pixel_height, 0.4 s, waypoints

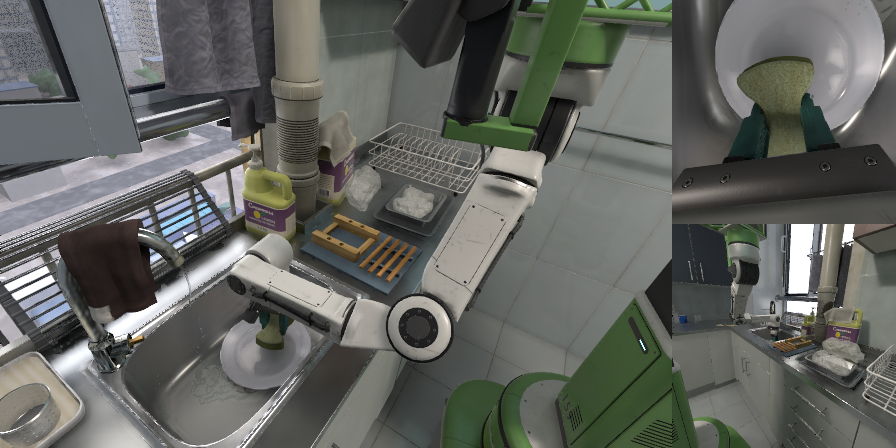R -112 679 537, 0 100 0, -98 -1 19, 36. Base. Camera 780, 3 57 82, 100 -6 0

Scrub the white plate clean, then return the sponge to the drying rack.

R265290194500545500498 B500500500
